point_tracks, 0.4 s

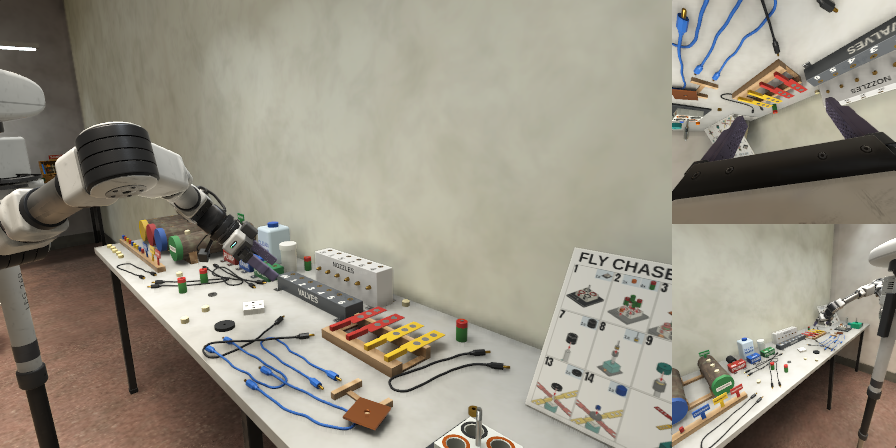R -150 100 1013, 73 63 26, -16 -21 97, 110. Base. Camera 504, -4 -97 -22
0: (229.7, 233.5, 0.982)
1: (270.9, 274.7, 0.950)
2: (270.0, 257.9, 1.076)
base: (0.000, 0.000, 0.000)

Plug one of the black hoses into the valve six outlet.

0: (231.5, 249.4, 0.989)
1: (272.1, 287.9, 0.978)
2: (271.4, 274.7, 1.064)
